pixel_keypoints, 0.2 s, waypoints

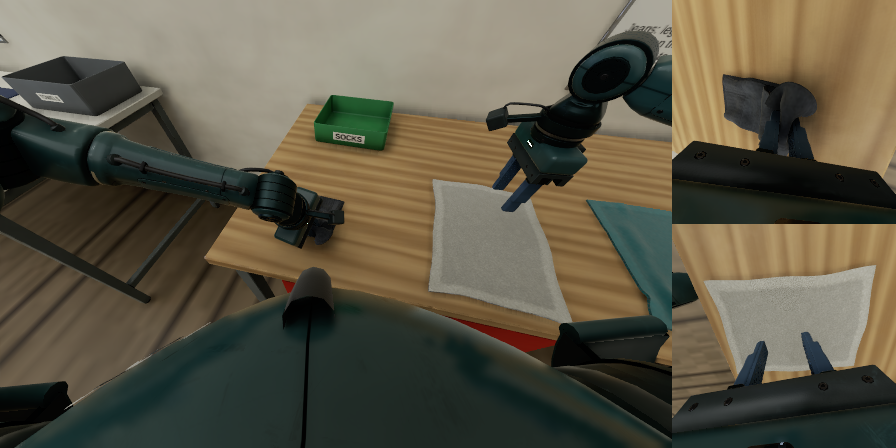R 325 -57 429, 0 61 79, 13 -79 60, 48. L -56 12 542, 19 25 95, -39 91 -16, 13. Base. Head -5 52. Camera 1276, 0 -62 -79

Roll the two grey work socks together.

R715369502 L458485508473514507478500505
